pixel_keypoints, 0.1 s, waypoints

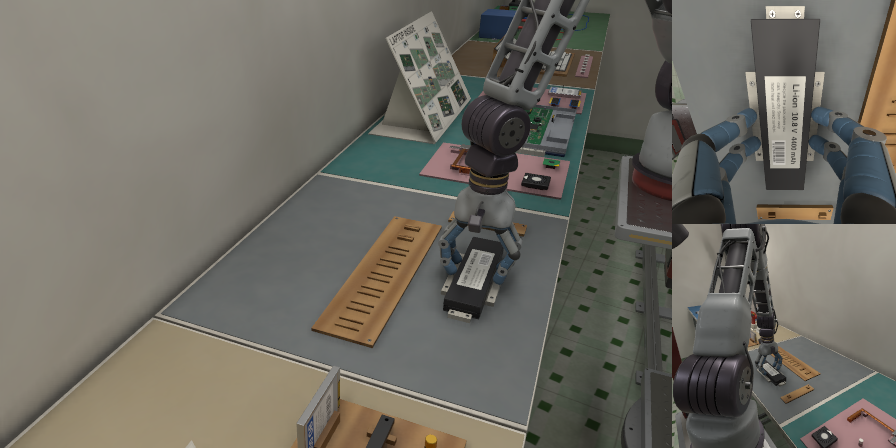R 241 72 1005, 1 87 49, -92 -18 34, 60, tips 19 -37 146, 18 39 146, -18 38 146, -18 -37 146. Base. Camera 583, 0 -87 -49

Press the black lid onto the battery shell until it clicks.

R647456492660556494619544491t500504501i500495501m500495501r500505501 B500499500
